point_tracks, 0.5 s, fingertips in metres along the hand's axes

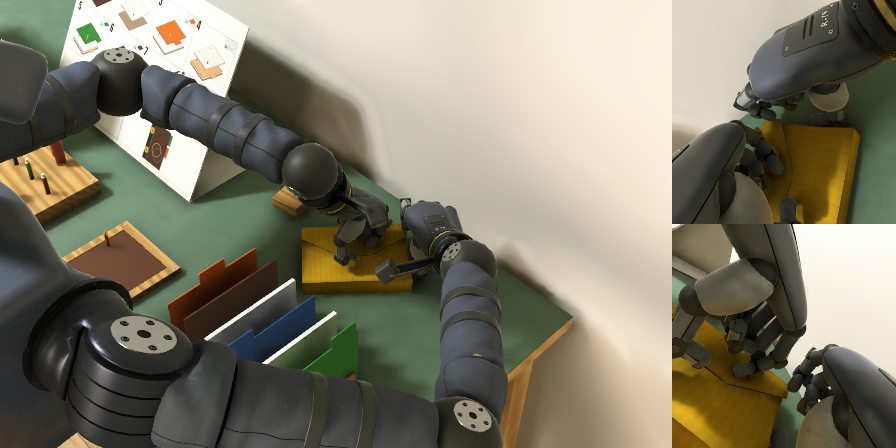R 111 33 1424, -13 36 92, -19 -92 34, 24, tips 16 20 106, 16 74 107, 6 43 74, -10 40 66, -21 39 59. L 37 45 1404, -6 78 63, -68 43 -60, 14, tips 17 -26 106, 17 -67 108, 6 -43 74, -10 -40 66, -22 -39 60. Camera 1033, -1 -72 -69
0: (425.8, 215.5, 1.313)
1: (411.2, 258.4, 1.417)
2: (405.0, 231.4, 1.431)
3 thumb: (0.016, 0.020, 0.106)
4 index: (0.016, 0.074, 0.107)
5 middle: (0.006, 0.043, 0.074)
6 ring: (-0.010, 0.040, 0.066)
7 little: (-0.021, 0.039, 0.059)
10: (366.1, 188.9, 1.329)
11: (352.0, 258.5, 1.393)
12: (367.2, 248.3, 1.414)
13 thumb: (0.017, -0.026, 0.106)
14 index: (0.017, -0.067, 0.108)
15 middle: (0.006, -0.043, 0.074)
16 ring: (-0.010, -0.040, 0.066)
17 little: (-0.022, -0.039, 0.060)

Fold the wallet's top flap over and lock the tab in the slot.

0: (434.2, 214.6, 1.314)
1: (419.0, 257.6, 1.417)
2: (412.7, 230.6, 1.432)
3 thumb: (0.016, 0.020, 0.107)
7 little: (-0.021, 0.039, 0.060)
10: (366.1, 185.8, 1.328)
11: (351.0, 256.1, 1.391)
12: (367.2, 245.3, 1.413)
14 index: (0.016, -0.071, 0.109)
16 ring: (-0.010, -0.040, 0.067)
17 little: (-0.021, -0.039, 0.060)
